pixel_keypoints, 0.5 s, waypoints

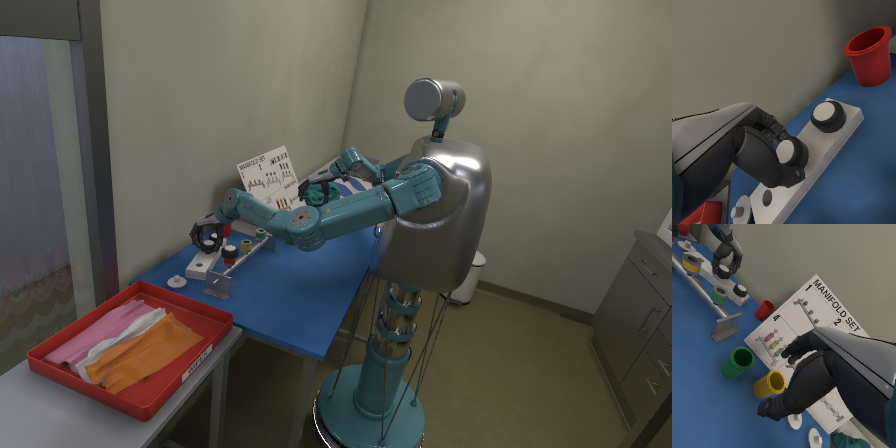R -88 -89 1498, -23 88 42, -96 -27 4, 75, tips 15 2 124, 21 92 125, 4 92 125. L -422 70 1281, -19 89 42, 94 28 -17, 42, tips 15 -15 124, 22 -73 125, 4 -71 125. Base. Camera 724, 17 -89 -41

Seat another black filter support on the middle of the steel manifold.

Rt500500500i500500500m500500500 L374466489378519490365513488t502475495i499516496m501509497 B500500500
